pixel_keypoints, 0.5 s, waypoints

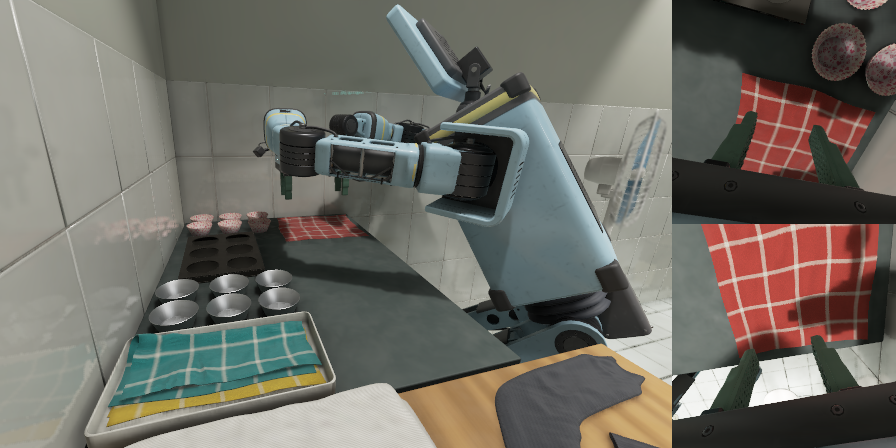R 18 -117 1081, -3 95 31, -34 -30 89, 56. L -158 -97 1010, -3 95 30, -34 -29 89, 55. Base. Camera 357, 3 -95 -30

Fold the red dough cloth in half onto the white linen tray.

R506394500508451500500444500 L449396500447449500452457500 B490498458
